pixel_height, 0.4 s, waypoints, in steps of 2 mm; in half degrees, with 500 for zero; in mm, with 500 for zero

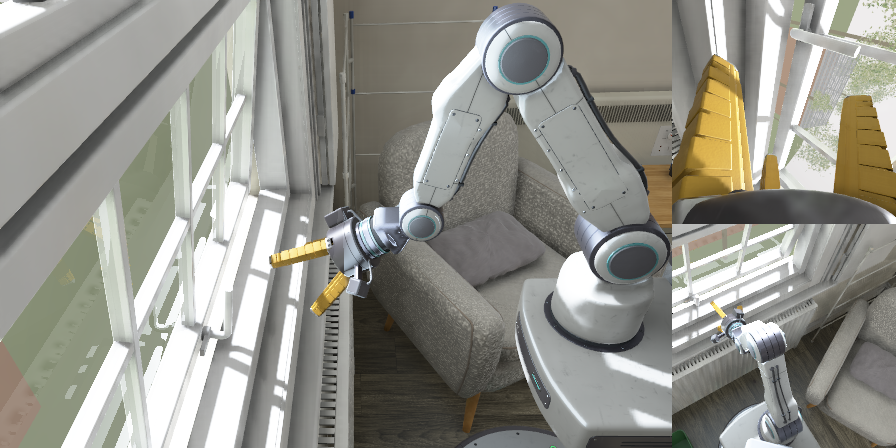R -91 575 668, -83 55 9, -53 -74 -42, 100. Camera 1614, -2 58 82, 100 4 0

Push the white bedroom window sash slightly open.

done
